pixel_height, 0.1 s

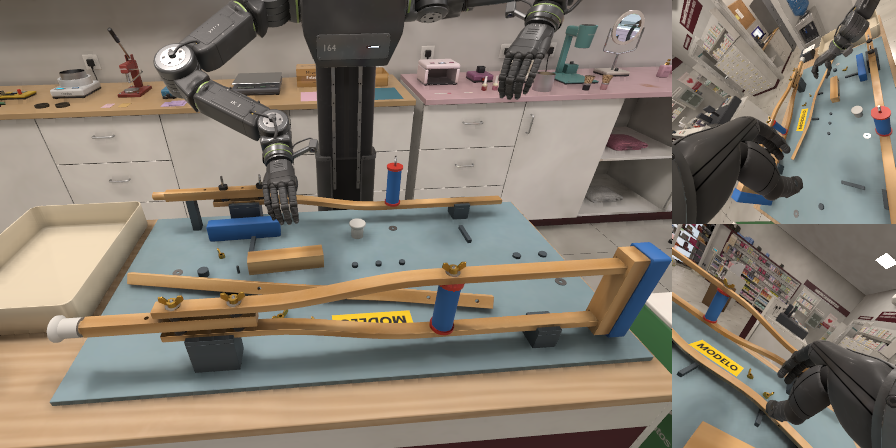R -89 396 625, 17 91 -38, 5 -39 -92, 31, tips 12 18 104, 17 61 105, 4 61 105, -11 61 102, -23 63 92. L 340 191 756, -1 100 0, 65 0 76, 31, tips 13 -17 105, 18 -61 105, 4 -61 106, -10 -61 103, -23 -63 92. Base. Camera 551, -1 55 83, 100 1 0

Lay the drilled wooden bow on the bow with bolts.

R287247113499510498499t501501499i500500500m500500500r500500500 L509089360500500500501t500500500m500500500l500500500 B500500500
